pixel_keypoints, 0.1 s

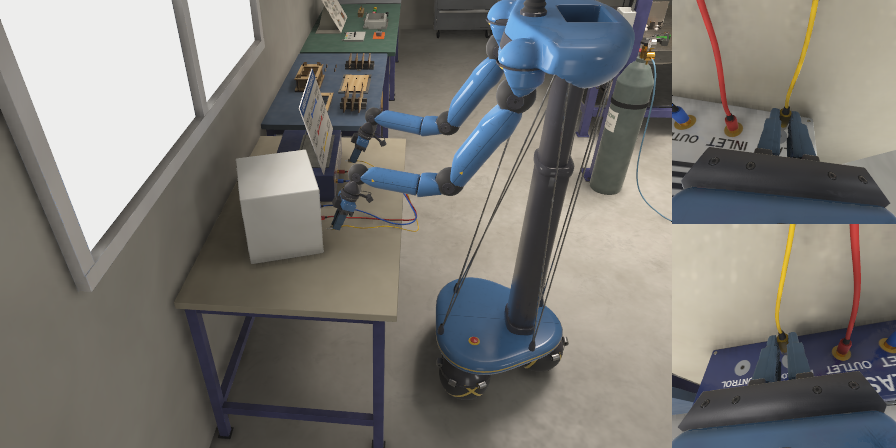R 79 -293 2463, -37 74 56, -8 58 -81, 15. L 2 3 2054, -35 80 48, 19 57 -80, 15. Base. Camera 1269, -4 -81 -58

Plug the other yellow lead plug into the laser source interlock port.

R525369500515400498514404503 L509462500498504503497499497 B500500500
